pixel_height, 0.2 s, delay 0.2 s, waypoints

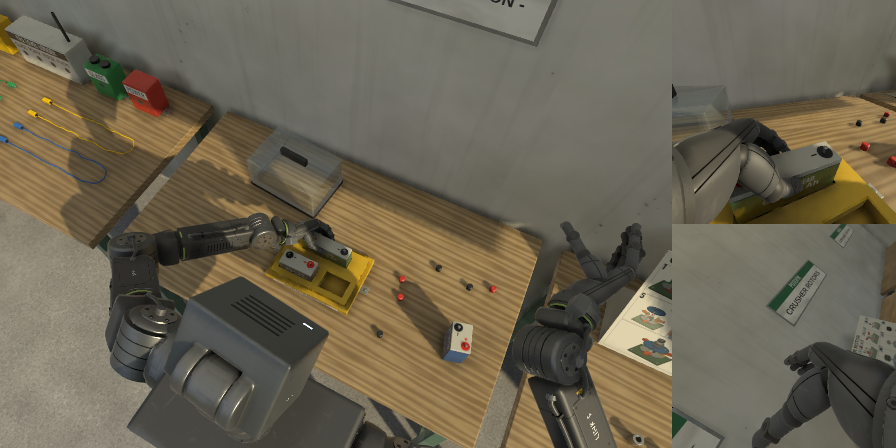R 384 586 333, 3 -13 99, 100 4 -2, 81, tips 13 -10 103, 18 89 104, 3 90 105, -11 90 102, -24 88 86. L -24 1110 585, 60 74 -31, -49 3 -87, 28, tips 12 -18 105, 18 -59 106, 3 -59 106, -11 -59 102, -23 -74 92. Base. Camera 1187, 0 86 50, 100 0 0

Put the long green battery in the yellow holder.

R600229602500500500500 L325245068500500500485t503470489i500517495m501509497r500505499l500499500 B500500500
